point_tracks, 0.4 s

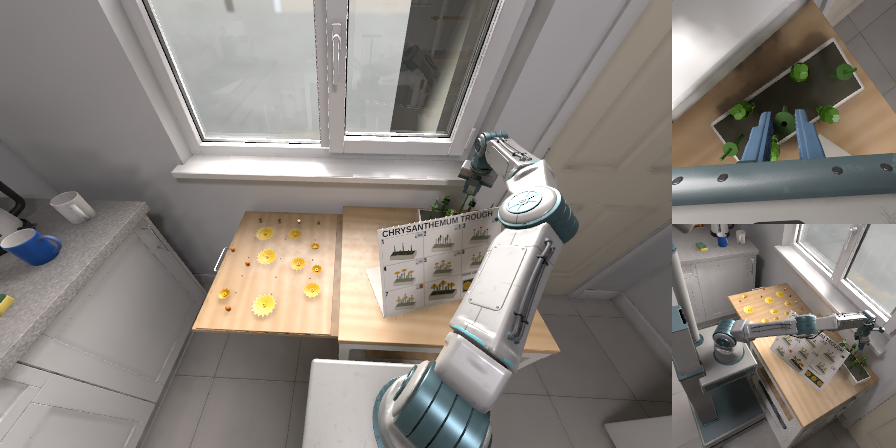R 503 -124 898, 19 50 85, 80 43 -43, 23. Base. Head 3 46. Camera 769, 0 -70 -72
0: (479.7, 167.7, 0.796)
1: (463.5, 187.9, 0.907)
2: (475.3, 192.1, 0.889)
base: (0.000, 0.000, 0.000)
head: (0.049, 0.798)

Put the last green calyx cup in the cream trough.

0: (478.2, 170.6, 0.805)
1: (465.4, 191.3, 0.910)
2: (470.9, 193.3, 0.902)
